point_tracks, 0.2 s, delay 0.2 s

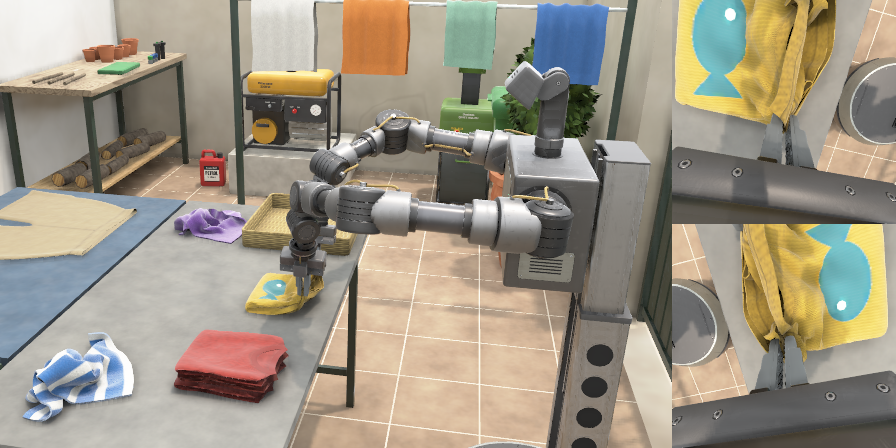R -66 119 1990, -10 98 16, -98 -12 15, 5. L -85 172 1866, -2 82 57, 98 12 -13, 6. Base. Camera 923, 1 -93 -37
0: (315.1, 223.4, 1.971)
1: (315.5, 266.6, 1.989)
2: (306.6, 265.4, 1.992)
10: (302.2, 252.2, 1.798)
11: (307.2, 289.9, 1.864)
12: (297.3, 288.5, 1.868)
base: (0.000, 0.000, 0.000)

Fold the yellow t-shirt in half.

0: (323.6, 229.6, 1.972)
1: (318.3, 272.0, 1.993)
2: (309.1, 269.5, 1.996)
10: (310.8, 258.1, 1.800)
11: (309.5, 294.9, 1.868)
12: (299.7, 292.3, 1.871)
